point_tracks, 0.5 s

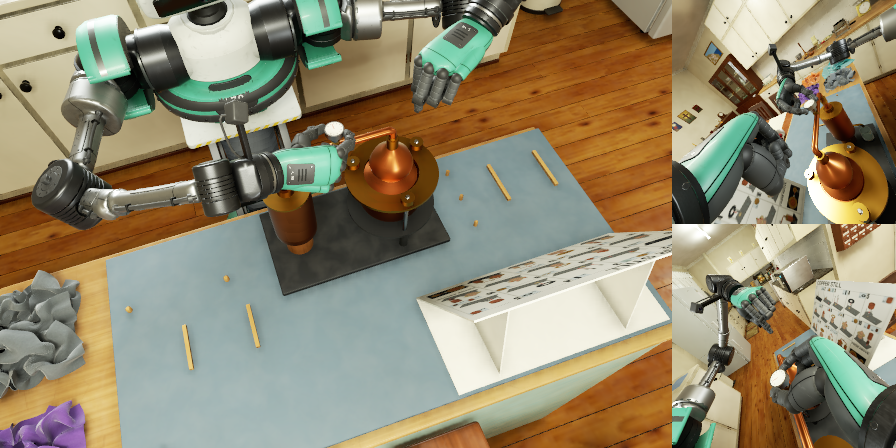R -2 -143 788, 28 -55 78, 96 24 -18, 15, tips 16 25 124, 16 65 125, 7 45 63, -10 43 56, -22 42 51. L 133 -186 779, -19 69 70, 70 -40 59, 0, tips 21 -44 81, 17 -48 124, 6 -44 74, -10 -40 66, -22 -38 60. Base. Camera 929, -7 -51 -85
0: (309.1, 168.0, 0.694)
1: (323.1, 130.4, 0.791)
2: (344.4, 135.0, 0.785)
3: (0.016, 0.025, 0.124)
4: (0.016, 0.065, 0.125)
5: (0.007, 0.045, 0.063)
6: (-0.010, 0.043, 0.056)
7: (-0.022, 0.042, 0.051)
10: (446.9, 30.6, 0.695)
11: (423.9, 102.4, 0.785)
12: (416.2, 105.8, 0.773)
13: (0.021, -0.044, 0.081)
14: (0.017, -0.048, 0.124)
15: (0.006, -0.044, 0.074)
16: (-0.010, -0.040, 0.066)
17: (-0.022, -0.038, 0.060)
base: (0.000, 0.000, 0.000)

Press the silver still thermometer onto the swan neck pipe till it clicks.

0: (309.0, 168.1, 0.694)
1: (327.5, 131.4, 0.790)
2: (339.7, 134.1, 0.787)
3: (0.018, 0.048, 0.117)
4: (0.019, 0.043, 0.117)
5: (0.007, 0.044, 0.063)
7: (-0.021, 0.042, 0.051)
10: (382.4, 24.8, 0.665)
11: (364.8, 99.5, 0.756)
12: (357.2, 103.8, 0.743)
13: (0.021, -0.044, 0.080)
16: (-0.010, -0.039, 0.067)
